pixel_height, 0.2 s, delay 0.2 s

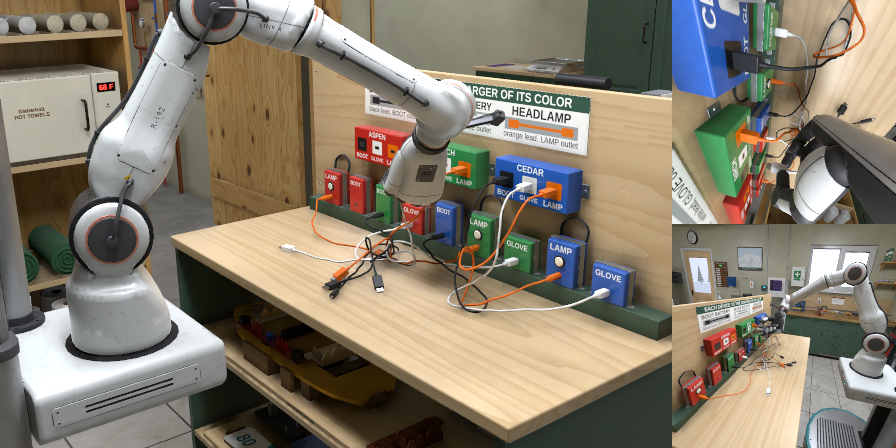R 140 361 1527, -18 7 98, -7 99 -8, 0, tips 25 53 154, 26 81 156, 9 64 89, -14 61 79, -31 59 72. Base. Camera 570, -1 30 95, 100 2 0

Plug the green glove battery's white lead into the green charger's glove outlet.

R411166209502500501500t503523488i505478487m500500500r500500500l501500500
